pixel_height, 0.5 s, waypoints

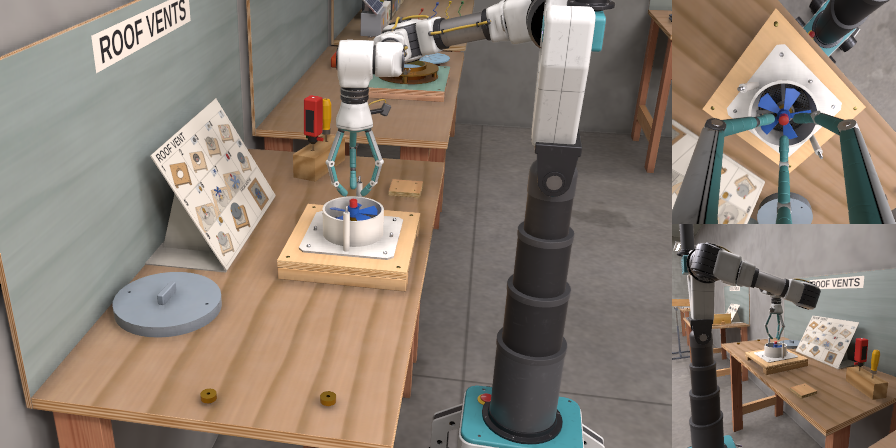R 41 687 1605, 0 100 0, 3 0 -100, 34, tips 0 -23 199, 20 11 200, -20 12 200. Base. Camera 850, 0 43 90, 100 0 0

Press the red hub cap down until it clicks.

R353196142500500500501t500500500i500500500m500500500 B500500500
